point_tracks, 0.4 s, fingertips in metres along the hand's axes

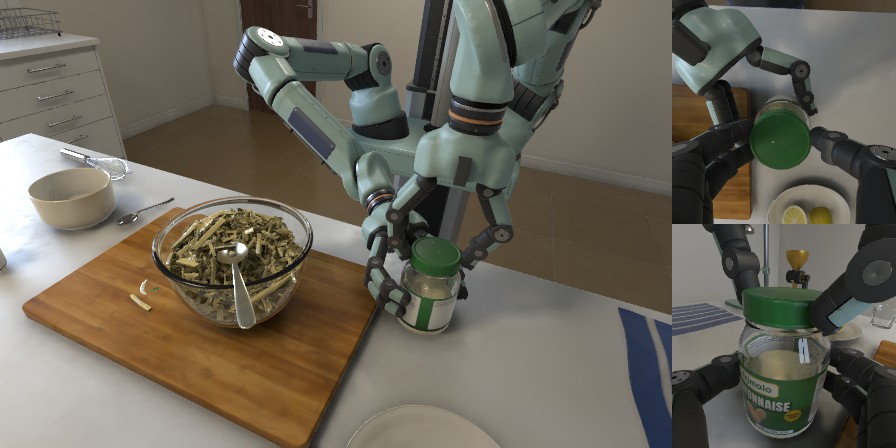R 137 104 585, 27 71 -65, -96 13 -26, 72, tips 0 -49 176, 15 45 175, -15 46 177. L 145 34 545, -6 83 56, 95 22 -23, 61, tips 0 40 176, 15 -43 177, -15 -45 177. Camera 459, 5 -83 -56
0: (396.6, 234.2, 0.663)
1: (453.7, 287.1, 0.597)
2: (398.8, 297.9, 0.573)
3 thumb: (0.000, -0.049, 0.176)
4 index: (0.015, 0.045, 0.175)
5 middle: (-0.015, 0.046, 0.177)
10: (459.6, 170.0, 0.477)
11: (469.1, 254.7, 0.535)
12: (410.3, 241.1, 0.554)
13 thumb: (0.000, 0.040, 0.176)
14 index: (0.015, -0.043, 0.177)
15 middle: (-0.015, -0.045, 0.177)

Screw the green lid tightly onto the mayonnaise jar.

0: (394.5, 233.8, 0.663)
1: (448.9, 286.5, 0.597)
2: (403.6, 296.7, 0.575)
3 thumb: (0.000, -0.015, 0.167)
4 index: (0.015, 0.021, 0.172)
5 middle: (-0.015, 0.019, 0.172)
10: (459.0, 172.8, 0.479)
11: (464.2, 256.0, 0.538)
12: (416.4, 244.4, 0.555)
13 thumb: (0.000, 0.009, 0.167)
14 index: (0.015, -0.017, 0.172)
15 middle: (-0.015, -0.017, 0.172)
